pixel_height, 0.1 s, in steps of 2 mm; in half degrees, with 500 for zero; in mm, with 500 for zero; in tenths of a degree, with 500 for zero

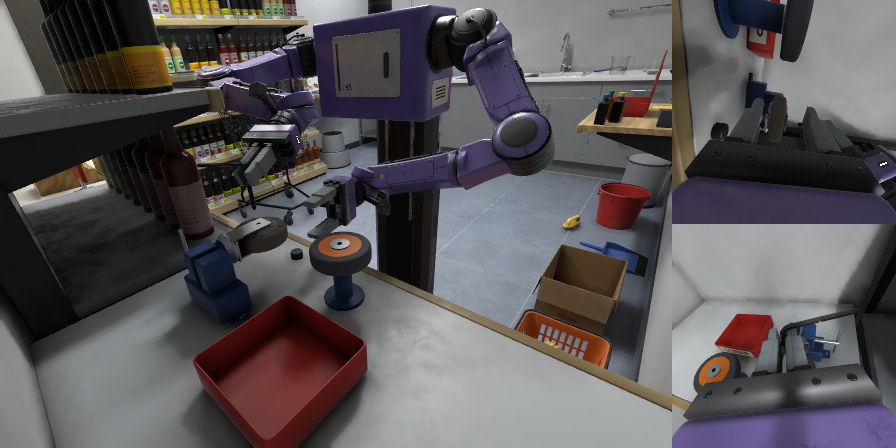R -166 168 539, -37 34 -86, -92 0 39, 12. L -64 276 573, -53 0 -85, 0 -100 0, 56. Base. Camera 1252, -4 45 89, 100 8 0

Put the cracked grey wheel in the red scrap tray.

R244169546500500500488 L294215486500499500500 B500500500
